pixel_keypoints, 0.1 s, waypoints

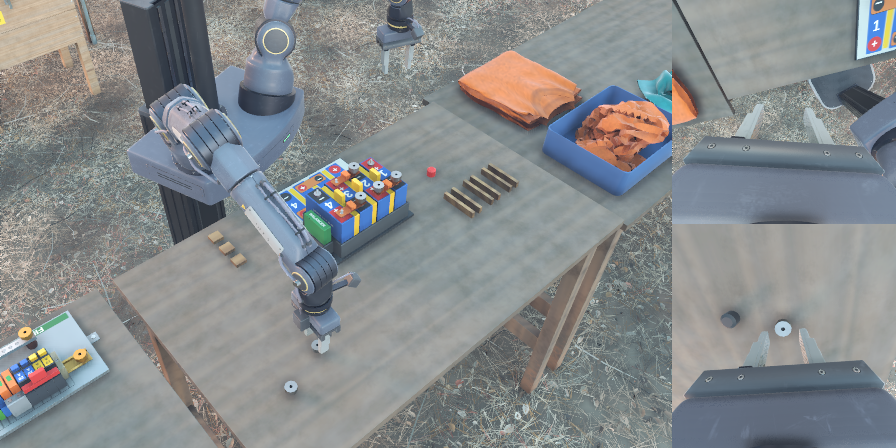R -41 241 1383, 0 69 72, 57 59 -57, 43. L 166 -433 1796, 0 69 72, -93 26 -25, 58. Base. Camera 1213, 0 -69 -72

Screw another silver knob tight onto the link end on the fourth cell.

R478617500471653500488685500 L562204500546268500572259500 B500500500
